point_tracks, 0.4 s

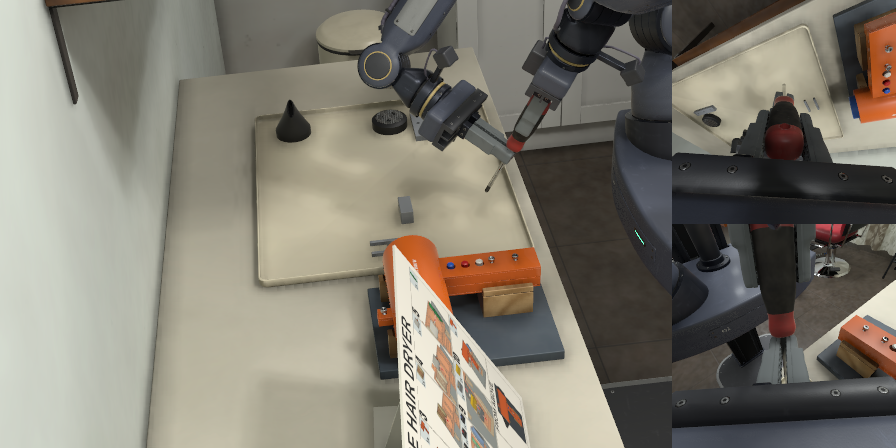R 249 -105 1635, 79 58 -18, -54 53 -66, 5. L 273 -149 1579, -28 62 73, -43 60 -67, 31. Base. Camera 1810, -9 -81 -58
0: (439.0, 104.3, 1.656)
1: (509.1, 146.7, 1.643)
2: (501.7, 155.0, 1.627)
10: (565.8, 55.7, 1.491)
11: (523.1, 127.5, 1.562)
12: (534.6, 107.9, 1.597)
base: (0.000, 0.000, 0.000)

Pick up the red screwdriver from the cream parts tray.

0: (438.9, 104.1, 1.656)
1: (511.6, 143.7, 1.648)
2: (499.0, 157.7, 1.621)
10: (565.8, 55.8, 1.492)
11: (526.7, 121.5, 1.573)
12: (531.2, 113.9, 1.586)
